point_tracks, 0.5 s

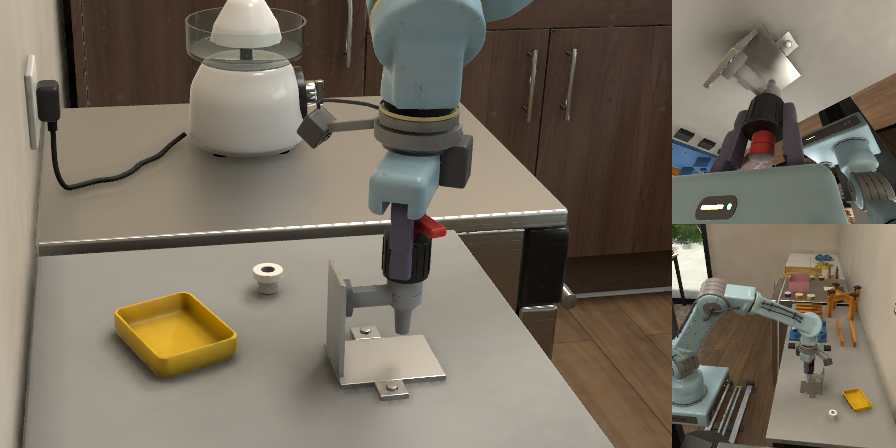R 63 15 930, -3 92 40, 26 -38 89, 36. Camera 495, 3 -91 -41
0: (418.4, 103.2, 0.881)
1: (403.4, 255.5, 0.905)
2: (417.2, 228.5, 0.955)

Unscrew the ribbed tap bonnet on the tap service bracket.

0: (416.0, 102.9, 0.882)
1: (406.9, 246.2, 0.921)
2: (409.4, 236.3, 0.939)
